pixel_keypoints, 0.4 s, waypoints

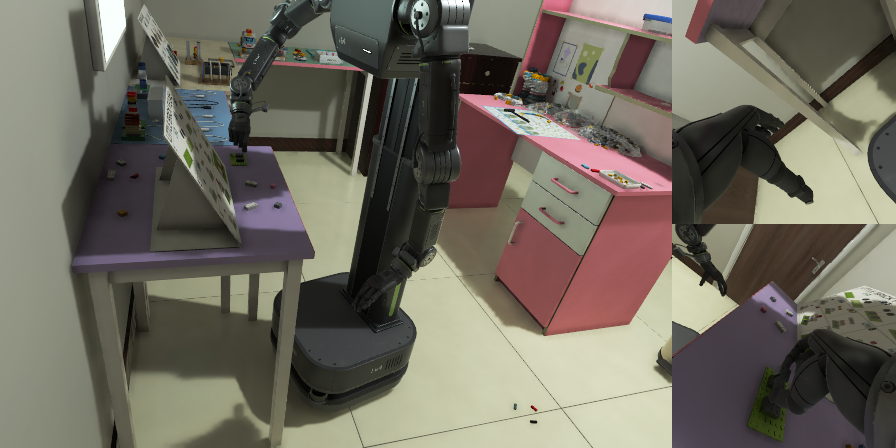R -284 -221 1399, -10 94 34, 18 35 -92, 5, tips 15 26 90, 15 50 91, 5 37 53, -9 34 48, -18 35 43. L 95 221 1260, -27 91 33, 84 6 53, 81, tips 13 10 103, 18 -89 104, 3 -90 105, -11 -90 102, -24 -88 86. Base. Camera 1361, 13 -85 -51

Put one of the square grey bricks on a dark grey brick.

R403343488402399496402401503t500504498i501495498m500501500r501499501l500501499 L546561500547616500518618500 B500500500
